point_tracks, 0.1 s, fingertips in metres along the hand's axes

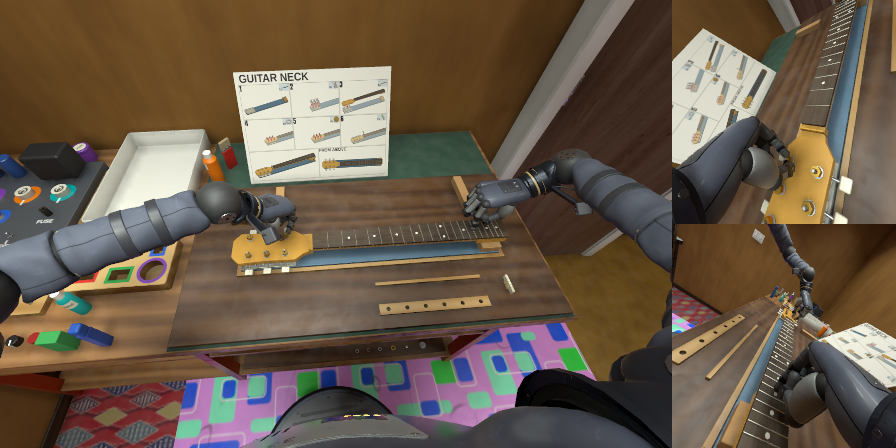R 326 4 691, -32 65 69, -94 -14 -30, 0, tips 21 44 80, 19 40 121, 6 43 75, -10 40 66, -22 39 60. L -123 22 689, -1 59 81, -63 62 -46, 0, tips 16 -36 124, 16 -59 124, 6 -44 66, -10 -40 59, -21 -40 53. Base. Head -9 54. Camera 1492, 0 -59 -81
0: (507.5, 187.9, 0.608)
1: (474.0, 225.1, 0.694)
2: (467.3, 223.9, 0.688)
3 thumb: (0.021, 0.044, 0.080)
4 index: (0.019, 0.040, 0.121)
5 middle: (0.006, 0.043, 0.075)
6 ring: (-0.010, 0.040, 0.066)
7 little: (-0.022, 0.039, 0.060)
10: (275.8, 199.3, 0.592)
11: (280.4, 235.0, 0.684)
12: (286.5, 229.6, 0.693)
13 thumb: (0.016, -0.036, 0.124)
14 index: (0.016, -0.059, 0.124)
15 middle: (0.006, -0.044, 0.066)
16 ring: (-0.010, -0.040, 0.059)
17 little: (-0.021, -0.040, 0.053)
base: (0.000, 0.000, 0.000)
head: (-0.157, 0.943)

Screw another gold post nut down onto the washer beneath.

0: (507.1, 189.1, 0.612)
1: (473.9, 226.1, 0.698)
2: (467.2, 224.9, 0.692)
4 index: (0.019, 0.038, 0.120)
7 little: (-0.023, 0.038, 0.061)
10: (276.0, 199.3, 0.593)
11: (280.3, 233.9, 0.687)
12: (287.8, 230.3, 0.693)
13 thumb: (0.016, -0.045, 0.120)
14 index: (0.018, -0.049, 0.121)
15 middle: (0.006, -0.044, 0.064)
16 ring: (-0.010, -0.041, 0.057)
17 little: (-0.021, -0.041, 0.052)
